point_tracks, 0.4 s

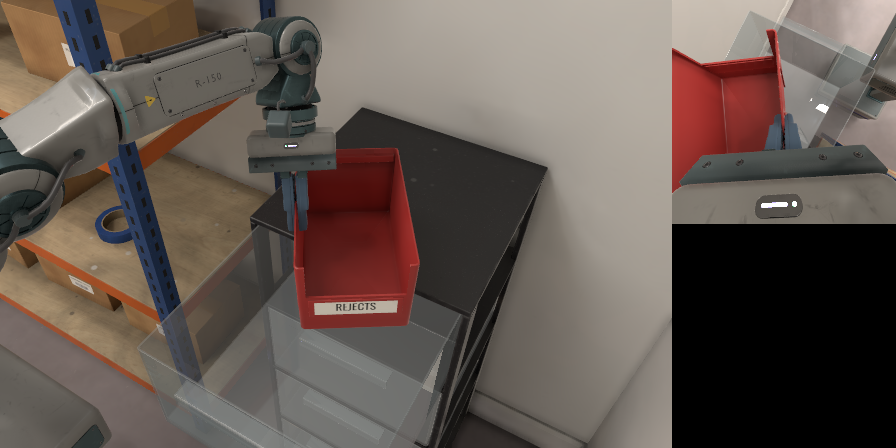R -52 -5 783, 4 94 33, -100 5 -1, 3. Camera 876, 1 -72 -69
0: (290.4, 130.6, 0.744)
1: (304.9, 219.1, 0.783)
2: (288.0, 219.9, 0.783)

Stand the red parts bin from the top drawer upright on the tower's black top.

0: (308.3, 116.2, 0.768)
1: (334.8, 197.5, 0.815)
2: (321.8, 202.1, 0.809)
